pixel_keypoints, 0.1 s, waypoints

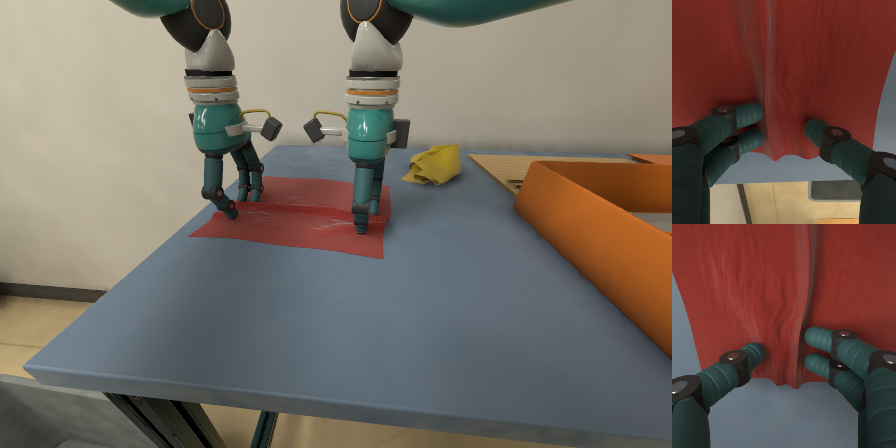R 41 -13 366, 0 84 53, 22 -52 82, 31, tips 0 -24 145, 12 24 146, -12 24 146. L -155 -34 400, 0 84 54, -21 53 -82, 32, tips 0 25 145, 12 -24 146, -12 -24 146. Base. Head 0 32. Camera 199, 0 -85 -53

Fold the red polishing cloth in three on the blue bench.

R532362512526497524528480491t500509498i500493499m500494499 L386353506398477519410461490t500492499i500507499m500506499 B500500500 E501500
